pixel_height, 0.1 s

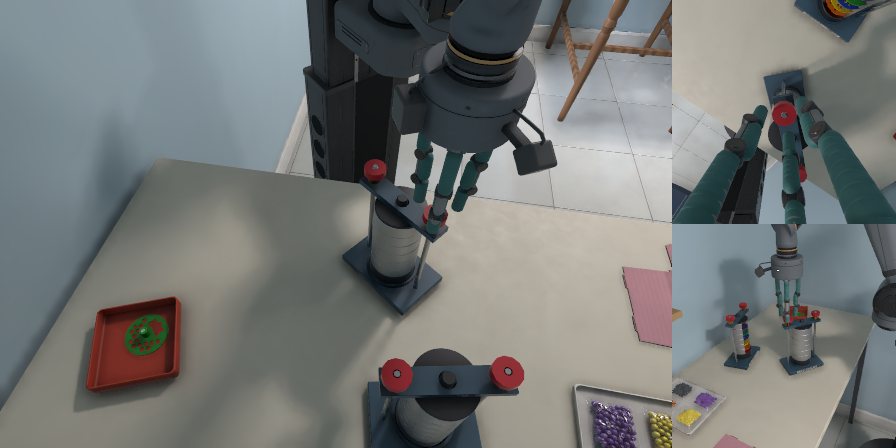R 120 419 331, -1 100 0, -30 0 -96, 42. Base. Camera 657, -2 81 59, 100 2 0

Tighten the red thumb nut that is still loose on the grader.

R439184263501500500512 B500500500
